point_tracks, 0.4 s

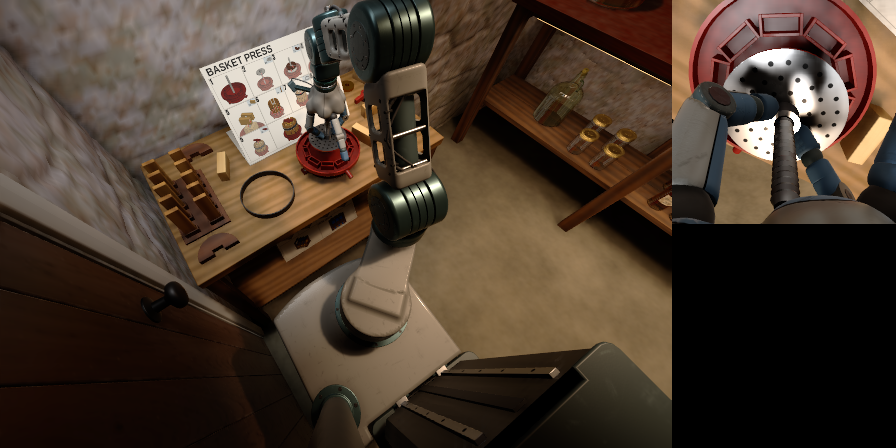R -26 -281 850, 0 46 89, 91 -38 19, 20, tips 0 -20 156, 123 0 138, 0 19 156, -123 0 138. Base. Camera 738, 0 -47 -88
0: (324.9, 97.7, 0.744)
1: (320.4, 133.5, 0.847)
2: (332.3, 129.4, 0.854)
3: (0.000, -0.020, 0.156)
4: (0.123, 0.000, 0.138)
5: (0.000, 0.019, 0.156)
6: (-0.123, 0.000, 0.138)
base: (0.000, 0.000, 0.000)

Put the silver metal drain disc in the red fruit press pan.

0: (321.4, 108.9, 0.747)
1: (322.2, 137.1, 0.860)
2: (329.6, 133.7, 0.862)
3: (0.000, 0.002, 0.144)
4: (0.126, 0.000, 0.136)
5: (0.000, -0.015, 0.131)
6: (-0.126, 0.000, 0.136)
